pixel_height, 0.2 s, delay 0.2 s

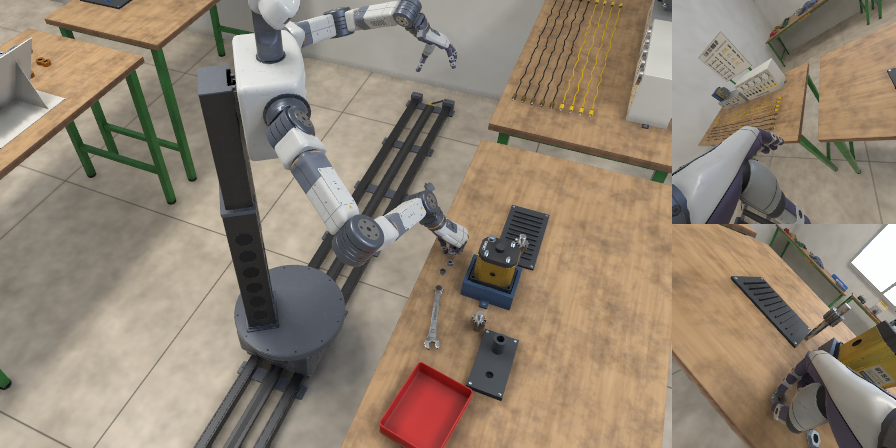R 305 1357 1161, 0 100 0, 99 0 -17, 6, tips 14 32 124, 16 59 126, 7 45 63, -10 43 56, -22 42 51. L 297 1074 1717, 0 100 0, -99 0 -17, 96, tips 15 12 123, 21 -106 124, 4 -106 125, -13 -107 122, -28 -104 102. Base. Camera 1372, -2 73 69, 100 3 0

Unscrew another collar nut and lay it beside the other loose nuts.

R451250013500500500505t500496500i500505500m500501500r500500499l500501500 L435065298 B500500500
